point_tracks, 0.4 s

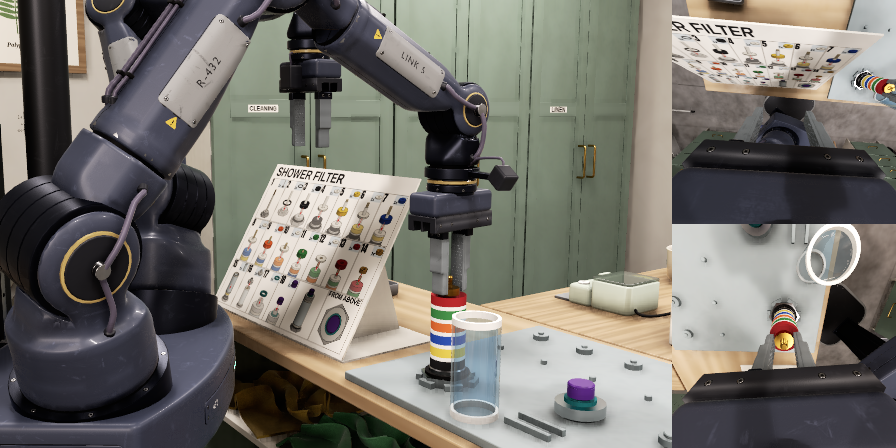R 148 77 977, 0 99 15, -76 10 -65, 26. L -41 -134 1184, 0 99 15, 57 12 -81, 59. Base. Camera 365, 0 -99 -15
0: (450.5, 190.4, 0.959)
1: (460.0, 279.3, 0.992)
2: (436.6, 284.6, 0.962)
10: (308.7, 60.7, 1.166)
11: (323.1, 138.9, 1.152)
12: (296.0, 137.5, 1.216)
base: (0.000, 0.000, 0.000)

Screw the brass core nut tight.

0: (450.3, 190.2, 0.960)
1: (456.1, 282.0, 0.976)
2: (440.7, 281.4, 0.980)
10: (308.7, 60.7, 1.166)
11: (323.1, 139.0, 1.152)
12: (296.0, 137.5, 1.216)
